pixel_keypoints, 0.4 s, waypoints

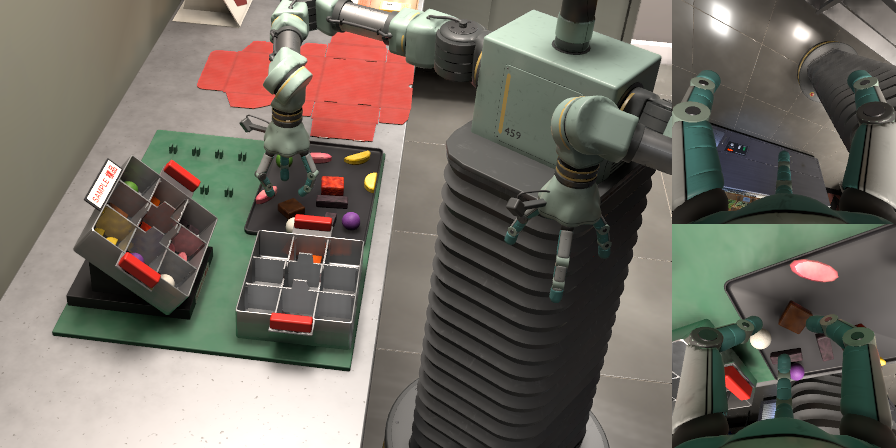R -101 -79 2069, -4 81 58, 81 -31 49, 57, tips 0 -36 147, 32 18 147, -31 18 147. L 336 54 1554, -4 81 59, -76 -41 51, 142, tips 0 82 147, 71 -41 147, -71 -41 147. Base. Camera 1259, 4 -81 -59

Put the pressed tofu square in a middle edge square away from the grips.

R449400518434482519462465517t500500500i500500500m501499501 L733456500674519500766588500 B500500500
